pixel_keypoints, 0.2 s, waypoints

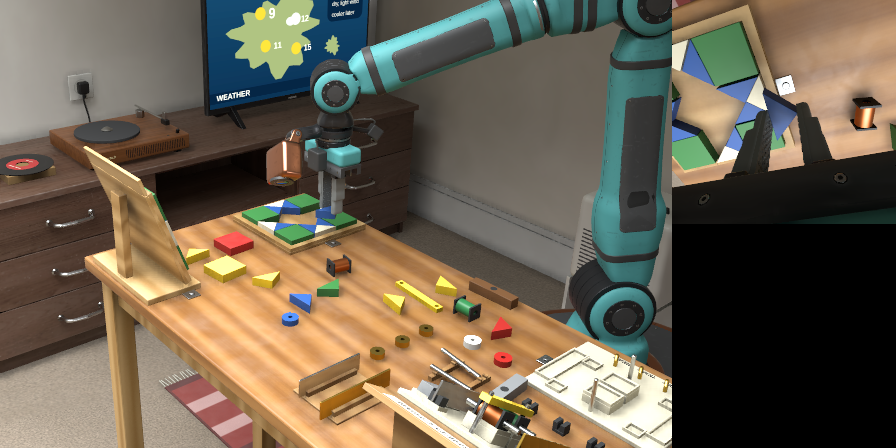R -9 -37 1556, -3 91 41, 61 34 -72, 25. Base. Camera 702, 3 -91 -42

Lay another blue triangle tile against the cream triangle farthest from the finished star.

R486361542479444539490453544 B500500500
